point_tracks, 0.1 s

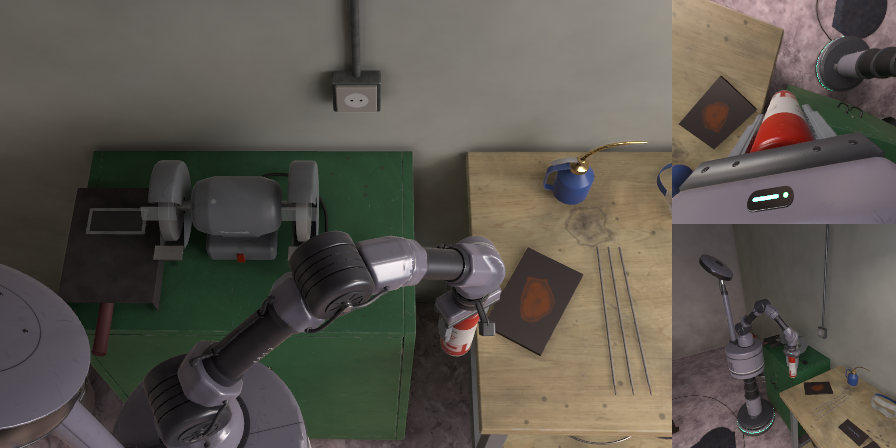R 237 191 1703, 2 47 88, -87 44 -21, 62. Camera 1763, -4 -47 -88
0: (466.7, 298.8, 1.597)
1: (478.2, 313.7, 1.712)
2: (441.6, 334.1, 1.694)

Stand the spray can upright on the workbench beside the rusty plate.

0: (496.7, 306.7, 1.589)
1: (504.2, 321.3, 1.704)
2: (473.3, 341.1, 1.687)
